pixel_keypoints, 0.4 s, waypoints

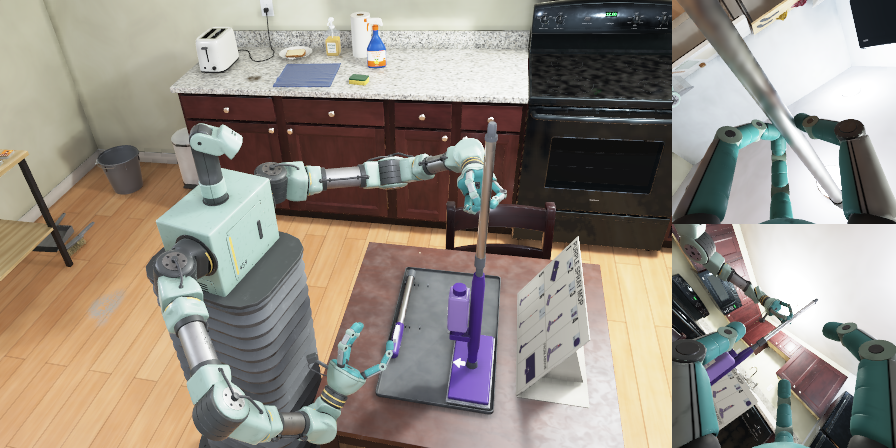R 75 262 1391, 48 -87 7, 32 10 -94, 96, tips 0 -56 146, 48 28 146, -48 28 147. L 345 -45 1377, -6 58 -81, 99 -4 -10, 13, tips 0 21 145, 5 -11 140, -5 -11 140. Base. Camera 2166, -8 -80 -59

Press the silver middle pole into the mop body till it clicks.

R506730500521652503541673498t500500500i499500500m500500500 L638436504656475504632475505t500460471i470525465m530525463 B500500500
